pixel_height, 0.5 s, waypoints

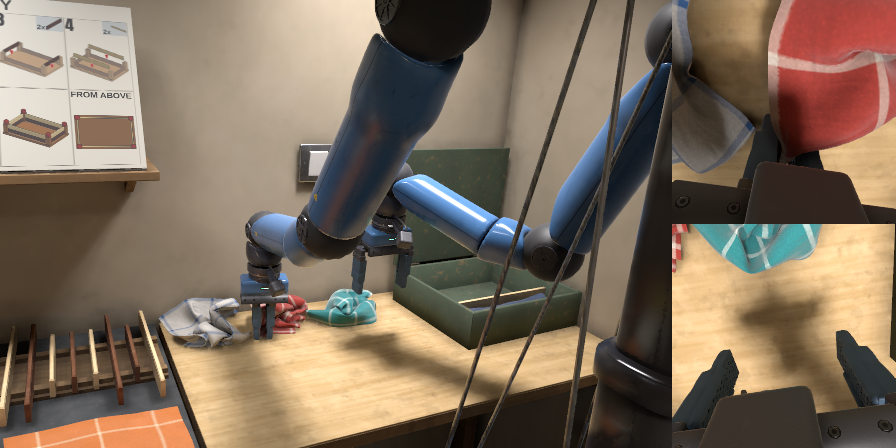R 113 416 1092, -4 100 8, 89 0 46, 94. L -124 537 1089, 0 100 0, 98 0 21, 16. Base. Camera 549, 1 26 97, 100 -5 0

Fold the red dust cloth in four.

R379282133 L263329019500500500492 B500500500
